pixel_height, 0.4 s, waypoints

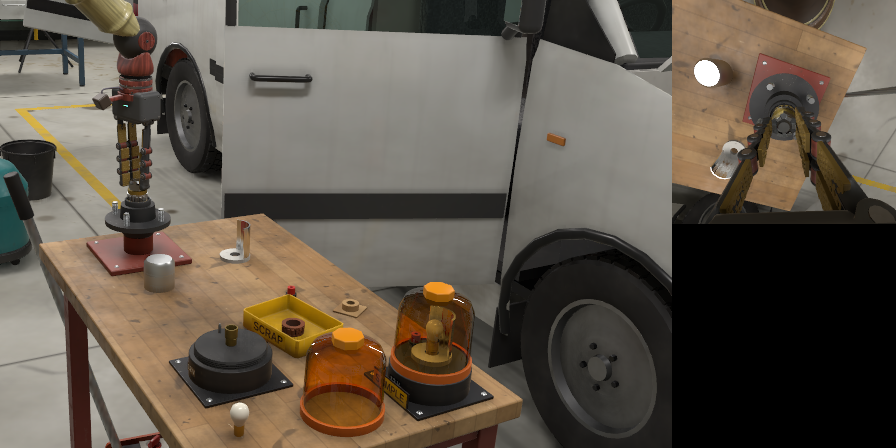R -365 552 1683, 0 100 -1, -79 0 62, 31. Camera 723, 2 35 94, 100 -7 0

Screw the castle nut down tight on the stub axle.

R137177170501603499489
